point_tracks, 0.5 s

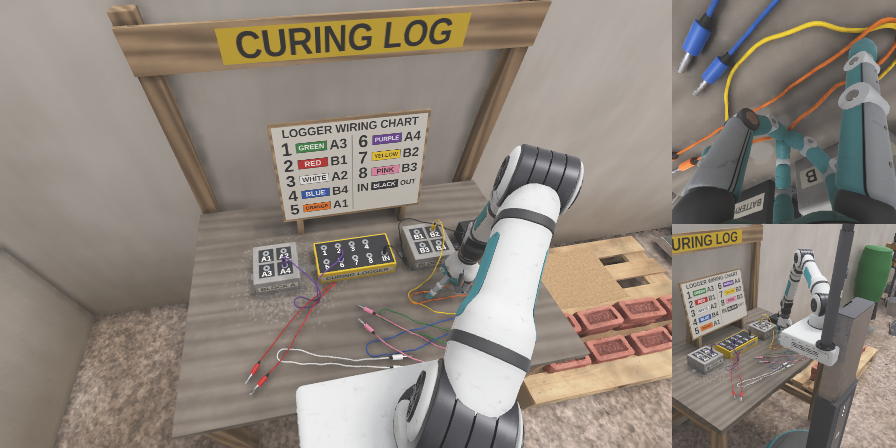R 393 196 1067, 0 65 76, -20 -75 63, 0, tips 0 -7 135, 101 -33 139, 5 4 136, -6 6 136, -96 -31 142. Base. Camera 976, 0 -64 -76
0: (463.5, 261.8, 0.975)
1: (453.9, 284.3, 1.061)
2: (451.3, 279.1, 1.073)
3: (0.000, -0.007, 0.135)
4: (0.101, -0.033, 0.139)
5: (0.005, 0.004, 0.136)
6: (-0.006, 0.006, 0.136)
7: (-0.096, -0.031, 0.142)
base: (0.000, 0.000, 0.000)

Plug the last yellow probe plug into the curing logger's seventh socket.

0: (448.8, 251.4, 0.918)
1: (439.9, 276.1, 1.003)
2: (437.3, 270.7, 1.016)
3: (0.000, 0.003, 0.127)
4: (0.099, -0.032, 0.140)
5: (-0.002, -0.002, 0.129)
6: (0.002, -0.002, 0.128)
7: (-0.092, -0.030, 0.144)
